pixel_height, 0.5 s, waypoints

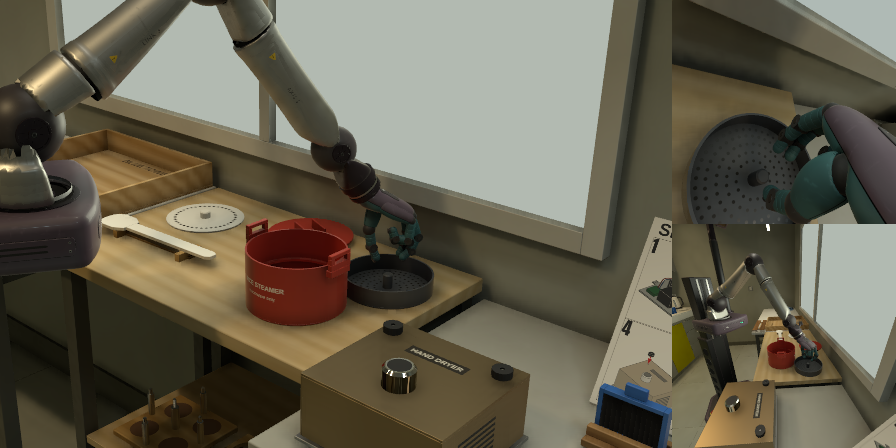R 110 663 1529, 0 100 0, 95 0 31, 34, tips 15 22 124, 24 71 126, 7 71 125, -10 40 66, -21 39 60. Base. Camera 735, 1 37 93, 100 -2 0

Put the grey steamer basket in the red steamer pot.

R387274029500500500500t500500500i500500500m500500500r500500499l500500500 B500500500
